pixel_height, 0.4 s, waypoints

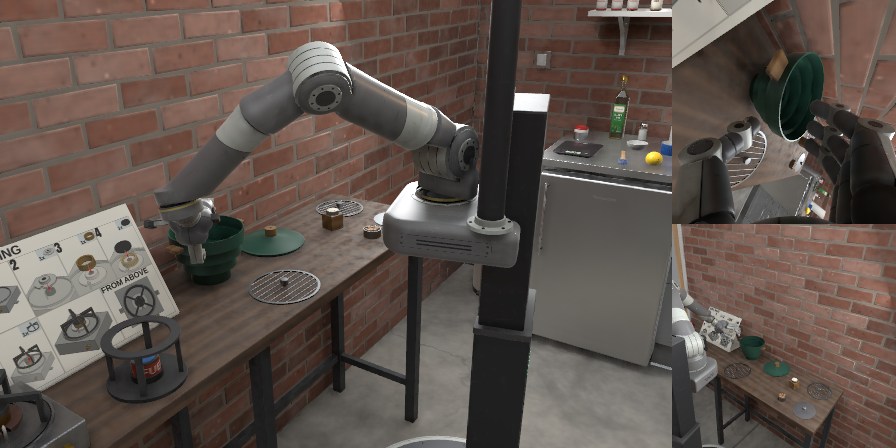R -353 580 1379, -8 61 79, -6 -79 61, 64, tips 0 -45 176, 30 42 178, 0 42 178, -30 42 178. Camera 762, -1 37 93, 100 2 0

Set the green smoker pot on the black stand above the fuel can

R204259086500500500502t500499500i500501500m500501500r500501500
